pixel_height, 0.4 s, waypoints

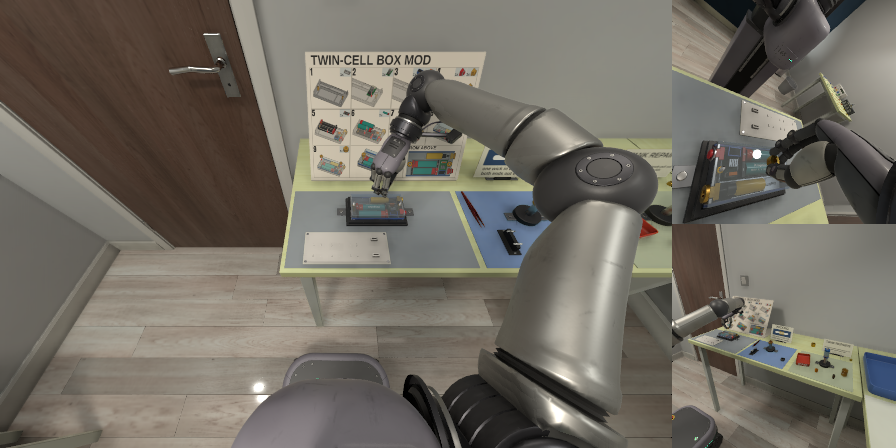R 109 372 359, -3 100 -4, -65 -5 -76, 6, tips 12 27 105, 21 46 106, 5 45 105, -8 36 47. Base. Camera 456, 0 82 58, 100 0 0

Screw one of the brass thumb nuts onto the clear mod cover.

R367192075500499500494t502511497i498492497m500495498r500500500
